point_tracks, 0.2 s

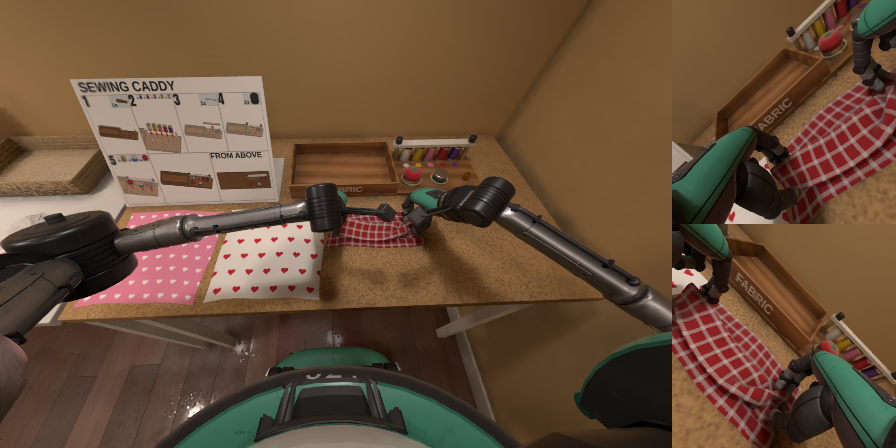R 194 -2 566, 0 57 82, -26 -79 55, 25, tips 15 27 124, 24 67 125, 6 67 125, -10 41 66, -22 40 59. L 3 2 561, -1 57 82, -7 82 -57, 25, tips 15 -27 124, 24 -67 126, 7 -67 125, -10 -40 66, -21 -39 60. Base. Camera 1293, 0 -57 -82
0: (427.9, 189.1, 0.468)
1: (415.9, 229.3, 0.554)
2: (408.0, 215.3, 0.579)
3: (0.015, 0.027, 0.124)
4: (0.024, 0.067, 0.125)
5: (0.006, 0.067, 0.125)
6: (-0.010, 0.041, 0.066)
7: (-0.022, 0.040, 0.059)
10: (336.6, 190.9, 0.463)
11: (335.4, 231.5, 0.548)
12: (336.6, 216.6, 0.574)
13: (0.015, -0.027, 0.124)
14: (0.024, -0.067, 0.126)
15: (0.007, -0.067, 0.125)
16: (-0.010, -0.040, 0.066)
17: (-0.021, -0.039, 0.060)
base: (0.000, 0.000, 0.000)

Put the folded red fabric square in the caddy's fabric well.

0: (426.2, 189.1, 0.470)
1: (414.9, 229.1, 0.556)
2: (406.3, 215.3, 0.580)
4: (0.024, 0.066, 0.125)
6: (-0.010, 0.040, 0.066)
7: (-0.021, 0.039, 0.060)
10: (337.2, 189.3, 0.463)
11: (335.7, 230.0, 0.549)
12: (337.1, 215.2, 0.575)
13: (0.015, -0.026, 0.124)
17: (-0.021, -0.039, 0.059)
